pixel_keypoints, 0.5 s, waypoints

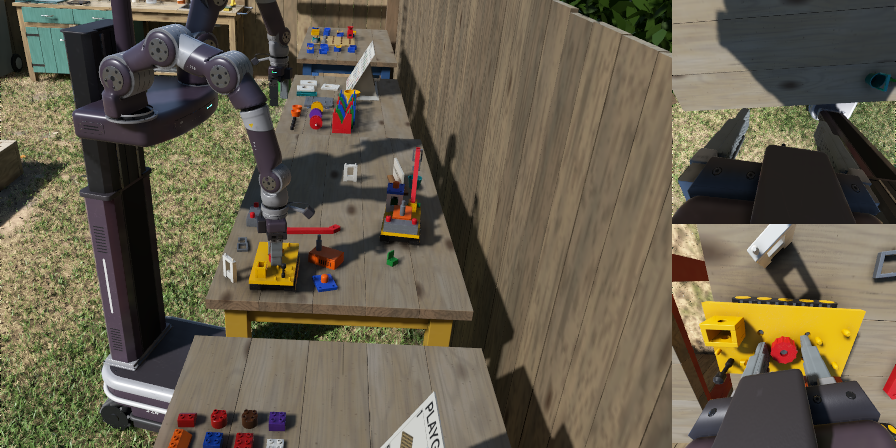R -161 84 1583, -5 88 47, -22 -46 86, 46. L -207 -457 2180, -4 89 46, -26 43 -86, 94. Base. Camera 1677, 4 -89 -46

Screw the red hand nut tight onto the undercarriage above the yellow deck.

R439487499450549513427542486 L443263500 B500500500
